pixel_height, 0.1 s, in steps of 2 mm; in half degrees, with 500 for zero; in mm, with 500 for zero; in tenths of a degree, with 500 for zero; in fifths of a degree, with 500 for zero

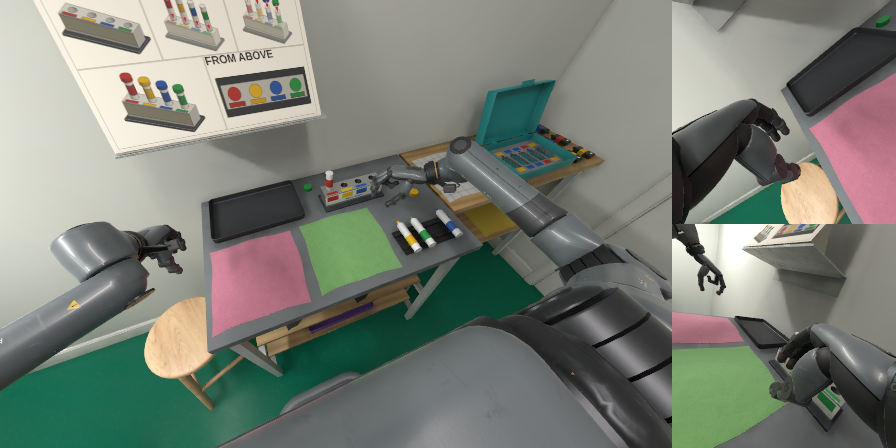R 139 493 499, -50 86 -14, -80 -39 45, 32, tips 17 22 123, 26 71 124, 6 71 124, -13 40 67. L -383 490 290, 0 100 0, 38 0 -92, 48, tips 17 -15 124, 26 -79 125, 6 -79 124, -13 -40 67. Base. Head -22 51. Camera 1410, 0 78 63, 100 0 0

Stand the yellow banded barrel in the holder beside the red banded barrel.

R387201457512489493500t500499500i500499500m500500500r500500500 L176257460500500500501t500501500i500500500m500500500r500500500 B500500500
